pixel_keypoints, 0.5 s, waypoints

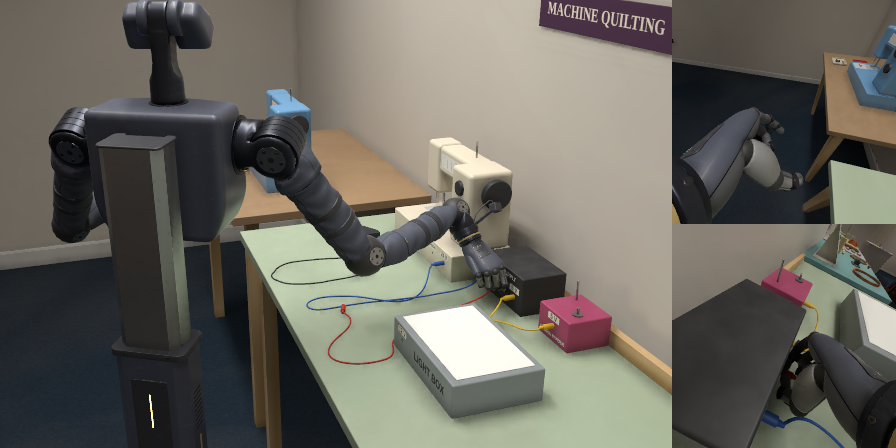R 402 165 1949, 28 85 44, 36 33 -87, 0, tips 14 36 106, 18 57 109, 6 46 62, -10 43 56, -22 42 51. L -404 -108 2221, 42 56 71, 74 24 -63, 48, tips 15 -4 124, 15 -89 125, 6 -43 74, -10 -40 66, -21 -39 60. Base. Camera 894, -1 -93 -36

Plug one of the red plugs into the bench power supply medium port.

R650538500656594504663603497t502490501i499510499m500499506r500499503l500498503 L335403500367446499350438502t499500499i501501500m500500499r500500500l500500500 B500500500
